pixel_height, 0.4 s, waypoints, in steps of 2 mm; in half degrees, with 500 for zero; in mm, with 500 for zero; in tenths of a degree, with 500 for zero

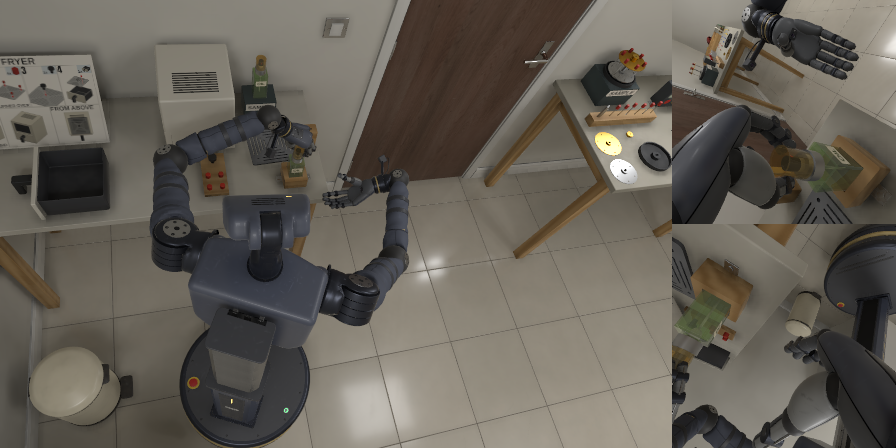R 245 1360 878, -95 -28 -12, -26 96 -14, 96, tips 15 -12 123, 21 106 124, 4 106 125, -13 107 122, -28 104 102. L 121 1329 987, 4 96 28, -100 2 6, 25, tips 7 -28 123, 26 -66 125, 11 -68 125, -10 -43 56, -22 -42 51. Base. Camera 2351, 16 87 47, 98 -18 0

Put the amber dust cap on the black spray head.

R332185495500500500500t500500500i500500500r500500500 L297152503499500501485t515447468i493529487m494528487r500500500l501501501 B500500500
